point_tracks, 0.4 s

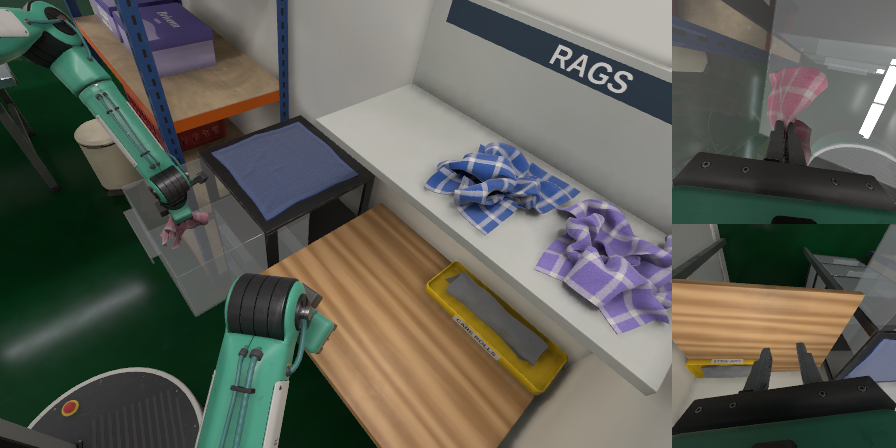R -44 163 580, 16 34 93, -81 -49 32, 34. L -465 -23 1020, -31 35 89, 56 82 -13, 3. Base. Camera 1575, 9 -65 -76
0: (288.7, 313.8, 0.468)
1: (321.8, 329.7, 0.571)
2: (296.5, 311.3, 0.588)
10: (172.6, 198.5, 0.914)
11: (179.1, 218.4, 1.019)
12: (175.2, 212.0, 1.022)
base: (0.000, 0.000, 0.000)

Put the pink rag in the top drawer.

0: (288.7, 313.9, 0.468)
1: (321.8, 329.7, 0.571)
2: (296.5, 311.3, 0.588)
10: (180.5, 212.7, 0.918)
11: (185.6, 230.3, 1.024)
12: (182.2, 224.7, 1.026)
